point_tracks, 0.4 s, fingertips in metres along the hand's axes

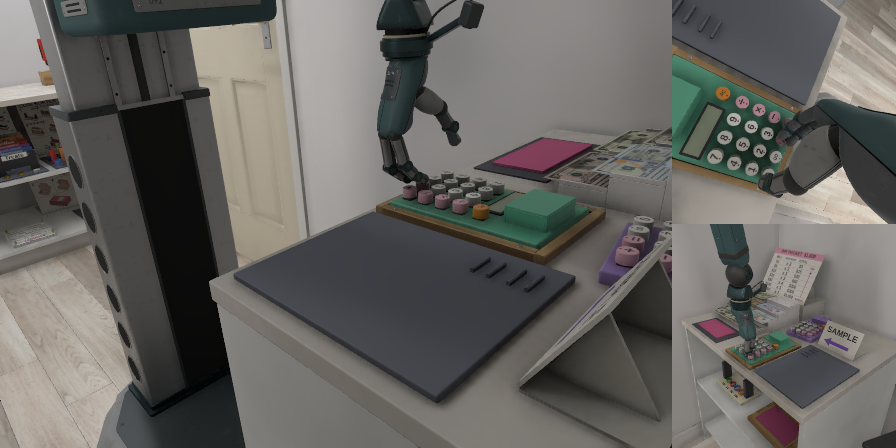R 135 -92 674, 60 59 54, -68 74 -5, 55, tips 15 12 125, 21 81 126, 4 82 125. Camera 1041, -7 -91 -40
0: (386.2, 91.2, 0.609)
1: (452.2, 135.8, 0.676)
2: (415.9, 175.6, 0.672)
3 thumb: (0.015, 0.012, 0.125)
4 index: (0.021, 0.081, 0.126)
5 middle: (0.004, 0.082, 0.125)

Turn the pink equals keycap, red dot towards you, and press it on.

0: (417.5, 93.2, 0.585)
1: (427.1, 132.6, 0.704)
2: (422.0, 177.0, 0.669)
4 index: (0.021, 0.084, 0.126)
5 middle: (0.005, 0.083, 0.125)
